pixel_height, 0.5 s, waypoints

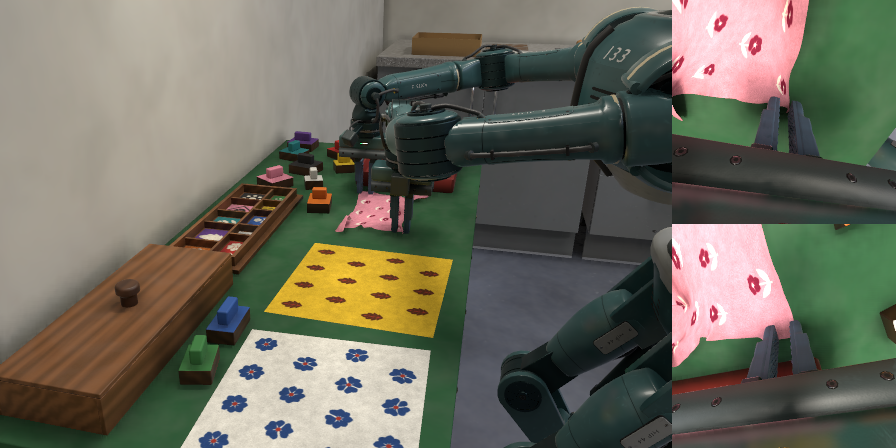R 66 477 1306, 0 100 -1, -97 0 24, 14. L 124 477 1098, 0 100 1, 97 0 -24, 12. Base. Camera 490, 0 40 92, 100 0 0

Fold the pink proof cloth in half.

R365188010501500500500 L414229011499500499500 B500500500
